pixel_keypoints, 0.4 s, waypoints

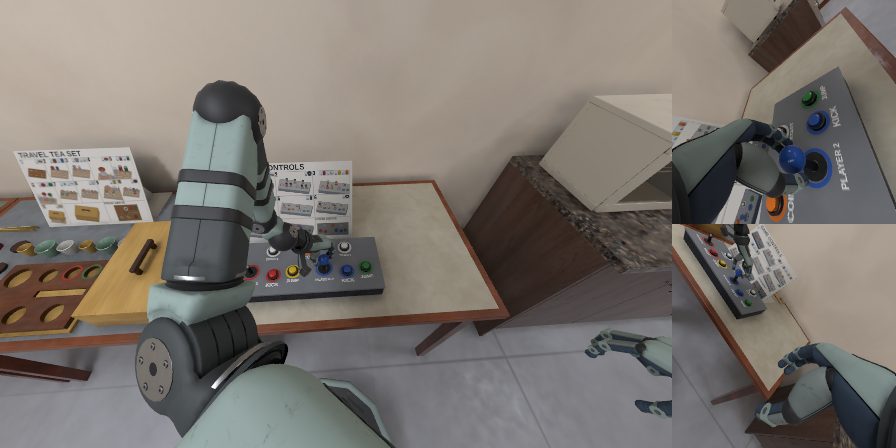R 408 218 321, 0 65 76, -24 -74 63, 53, tips 13 6 105, 20 72 105, 5 72 105, -8 34 55. L -42 109 699, 1 66 75, -78 47 -41, 37, tips 13 -15 105, 20 -64 106, 5 -64 105, -8 -34 56. Base. Head 36 49. Camera 1520, 0 -65 -76

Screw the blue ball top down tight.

R877702501t500500500i500500500m500500500r500500500 L484514499483560496489541504t500501500i500499500m500500500r500500500 B500500500
